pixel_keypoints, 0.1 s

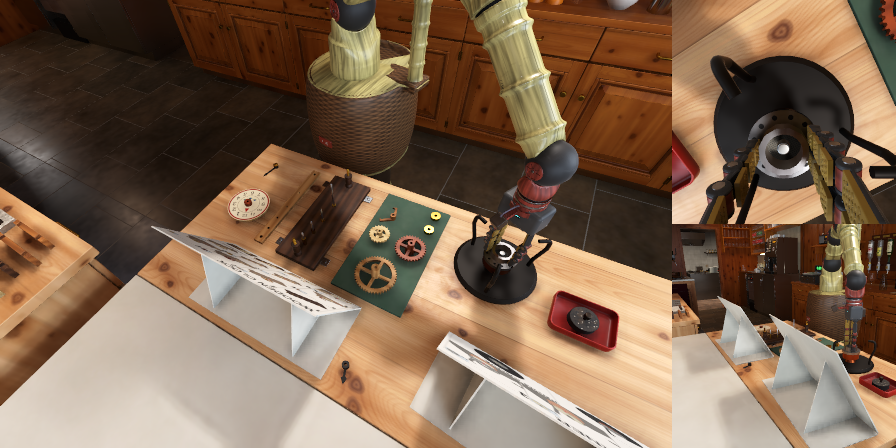R 404 62 826, 9 61 78, -52 -64 56, 49. Base. Camera 810, -8 -62 -78

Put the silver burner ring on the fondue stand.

R683491500671553501662523499 B500500500
